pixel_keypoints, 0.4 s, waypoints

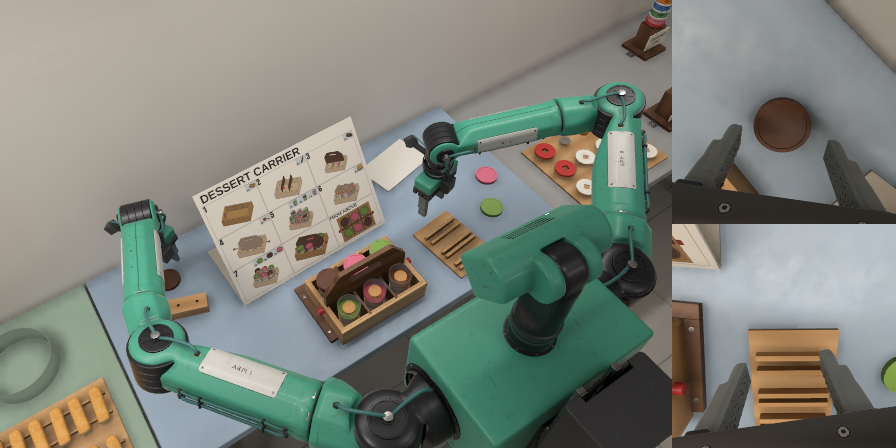R 234 -54 1493, 2 59 81, 65 -62 43, 62. L -413 110 1467, 3 59 81, 46 -73 51, 73. Base. Camera 1280, -3 -60 -80

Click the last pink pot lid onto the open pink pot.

R621395533614462527616426534 L315525500 B500500500
